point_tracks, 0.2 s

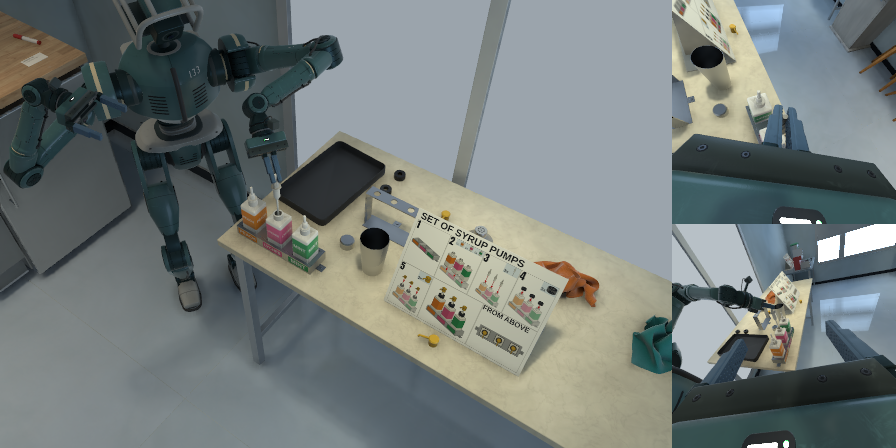R -596 -271 1559, 93 38 -2, -31 72 -62, 110. L -167 -127 1642, 27 96 0, -93 27 -27, 7. Base. Camera 1420, 1 -67 -74
0: (67.4, 103.4, 1.562)
1: (122.2, 105.7, 1.600)
2: (95.3, 135.9, 1.519)
10: (262.9, 135.7, 1.641)
11: (270.2, 178.4, 1.638)
12: (279.3, 176.1, 1.645)
base: (0.000, 0.000, 0.000)

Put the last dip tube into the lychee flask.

0: (67.4, 103.5, 1.562)
1: (122.1, 105.7, 1.600)
2: (95.3, 135.9, 1.519)
10: (264.0, 146.5, 1.670)
11: (271.2, 188.5, 1.667)
12: (280.0, 186.2, 1.674)
